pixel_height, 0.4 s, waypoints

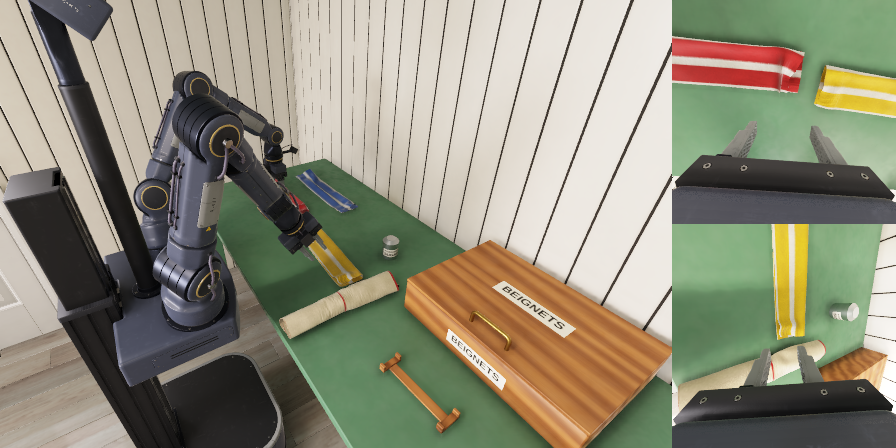R -61 645 845, 42 87 26, 74 -50 46, 37. L -235 668 1274, 0 100 0, 53 0 -85, 75. Base. Camera 794, 0 55 84, 100 1 0

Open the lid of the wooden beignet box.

R315230219500500500500 L275173196
